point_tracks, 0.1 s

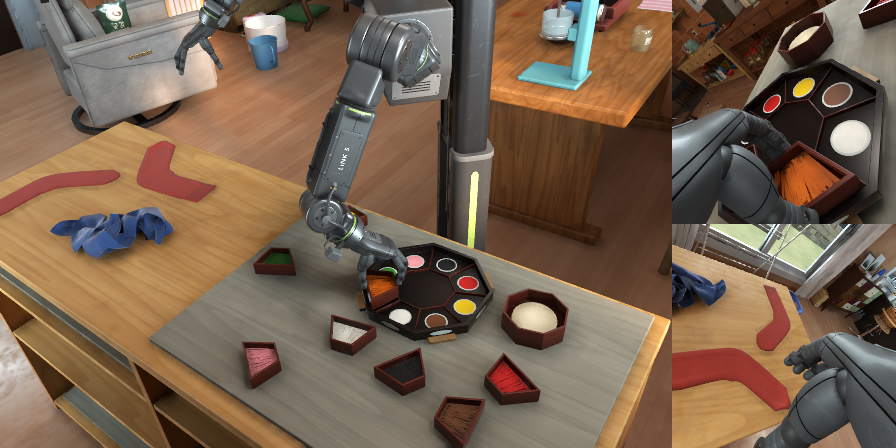R -345 -396 1506, 9 80 60, -99 13 -2, 81, tips 13 -10 103, 18 89 104, 3 90 105, -11 90 102, -24 88 86. L 89 109 1140, 11 82 56, -98 17 -5, 52, tips 13 -4 105, 20 -69 105, 6 -69 105, -9 -36 47, -18 -35 43. Base. Camera 1681, -9 -80 -59
0: (188.4, 20.1, 1.435)
1: (219.2, 65.0, 1.507)
2: (179.8, 69.8, 1.505)
3: (0.013, -0.010, 0.103)
4: (0.018, 0.089, 0.104)
5: (0.003, 0.090, 0.105)
6: (-0.011, 0.090, 0.102)
7: (-0.024, 0.088, 0.086)
10: (376.8, 228.5, 1.073)
11: (363.1, 282.6, 1.138)
12: (399.7, 276.1, 1.142)
13: (0.013, -0.004, 0.105)
14: (0.020, -0.069, 0.105)
15: (0.006, -0.069, 0.105)
16: (-0.009, -0.036, 0.047)
17: (-0.018, -0.035, 0.043)
base: (0.000, 0.000, 0.000)

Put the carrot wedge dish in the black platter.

0: (188.5, 20.1, 1.435)
1: (219.2, 64.9, 1.507)
2: (179.8, 69.7, 1.505)
10: (376.6, 231.6, 1.077)
11: (366.6, 284.6, 1.143)
12: (395.5, 279.5, 1.146)
13: (0.014, -0.017, 0.104)
14: (0.019, -0.062, 0.104)
15: (0.006, -0.063, 0.104)
